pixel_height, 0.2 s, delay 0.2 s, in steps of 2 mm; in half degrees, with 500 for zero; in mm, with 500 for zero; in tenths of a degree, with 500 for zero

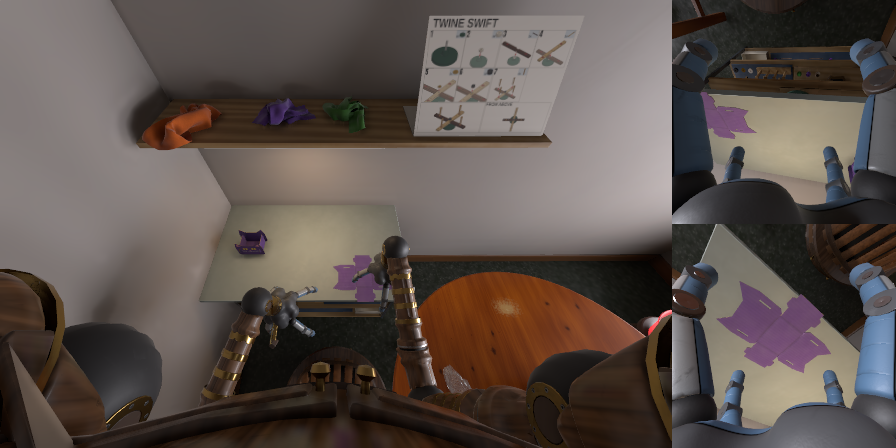R 189 907 351, 0 100 0, -100 0 7, 195, tips 0 -110 179, 109 0 179, 0 109 179, -109 0 179. L -164 907 234, 20 96 17, -72 26 -65, 195, tips 0 110 179, 110 0 179, 0 -110 179, -110 0 179. Base. Camera 1850, 0 81 58, 100 0 0

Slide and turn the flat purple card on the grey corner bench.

R380280471500500500500 L293309471500500500500 B561517524
